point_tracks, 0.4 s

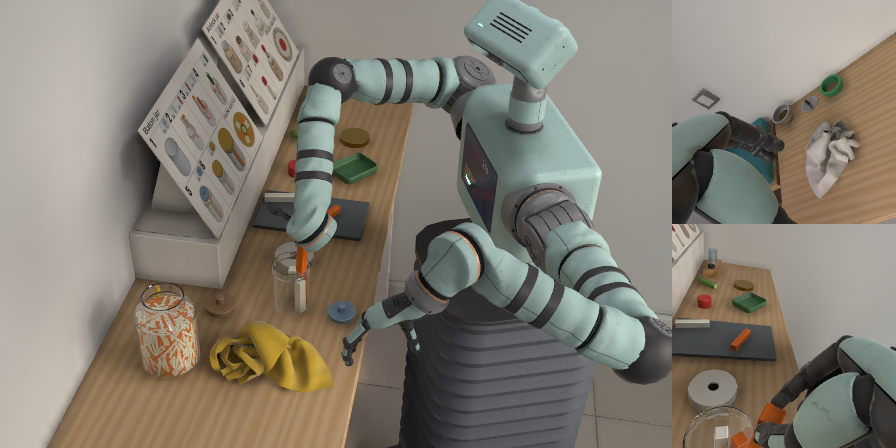R -65 31 1839, -42 46 78, 64 -47 61, 6, tips 13 26 104, 13 53 105, 5 37 61. L 67 183 1313, -2 79 61, 98 -9 15, 81, tips 13 10 103, 18 -89 104, 3 -90 105. Base. Camera 1383, 2 -79 -61
0: (327.7, 210.7, 1.745)
1: (298.8, 241.6, 1.831)
2: (307.4, 235.4, 1.847)
3: (0.013, 0.026, 0.104)
4: (0.013, 0.053, 0.105)
5: (0.005, 0.037, 0.061)
10: (385.7, 287.8, 1.240)
11: (415.2, 345.7, 1.321)
12: (347.1, 353.8, 1.306)
13: (0.013, 0.010, 0.103)
14: (0.018, -0.089, 0.104)
15: (0.003, -0.090, 0.105)
base: (0.000, 0.000, 0.000)

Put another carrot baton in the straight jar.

0: (317.3, 202.9, 1.766)
1: (291.0, 234.6, 1.853)
2: (298.6, 229.2, 1.867)
3: (0.013, 0.028, 0.105)
4: (0.013, 0.051, 0.105)
10: (385.8, 288.2, 1.239)
11: (415.3, 346.2, 1.320)
12: (347.2, 354.2, 1.305)
